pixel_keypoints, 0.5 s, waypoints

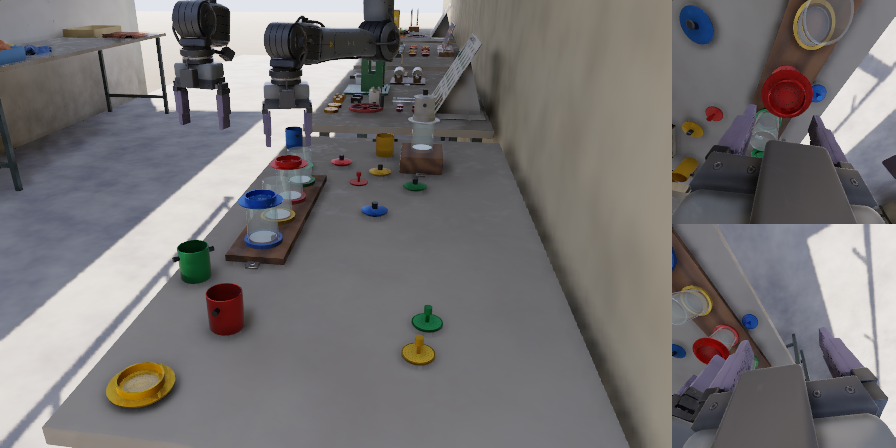R -288 -226 1196, 0 91 41, -92 -16 36, 94. L -105 -185 1203, 0 91 41, -99 4 -9, 76. Base. Camera 469, 0 -91 -41

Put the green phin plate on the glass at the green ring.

R363260501 L455283606437358602476357601 B500500500
